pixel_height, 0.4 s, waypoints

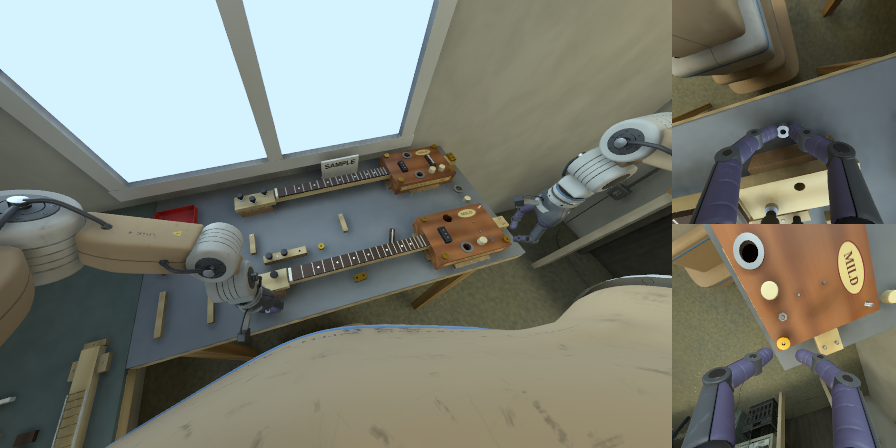R 506 542 319, 0 100 0, 21 0 98, 25, tips 0 -21 146, 0 21 146. L -185 628 129, 0 100 0, -100 0 -1, 9, tips 0 12 146, 0 -14 146. Base. Head -14 57. Camera 646, 0 84 54, 100 0 0

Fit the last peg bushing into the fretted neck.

R515231103500500500501t500500500i500500500 L262304056500516500491t500490496i500515494 B500500500 E500500
